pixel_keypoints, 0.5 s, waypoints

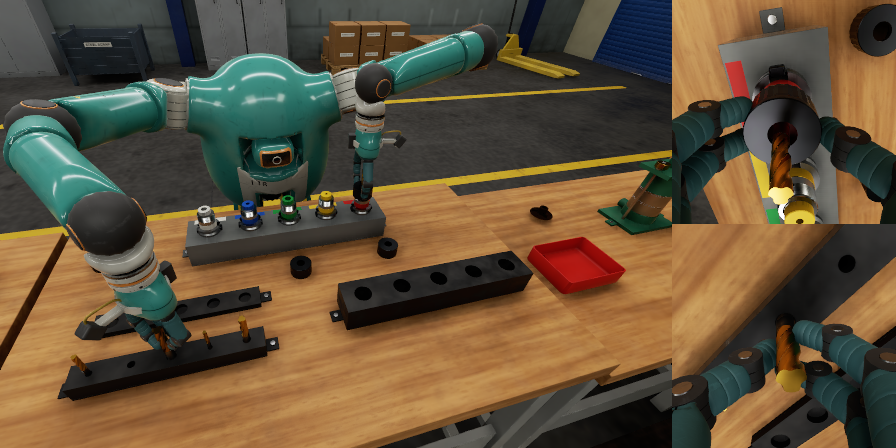R -263 181 517, -4 78 63, -89 -31 34, 0, tips 0 -9 145, 12 14 148, -12 1 143. L 64 -88 781, -3 78 62, 6 62 -78, 37, tips 0 28 145, 12 -27 146, -12 -27 146. Base. Camera 549, 3 -78 -63

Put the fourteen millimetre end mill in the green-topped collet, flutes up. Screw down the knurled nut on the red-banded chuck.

R320528494348616495339609495t500511495i500485495m500499499 L530373501518448518532439485t500471488i500523492m500524492 B500500500
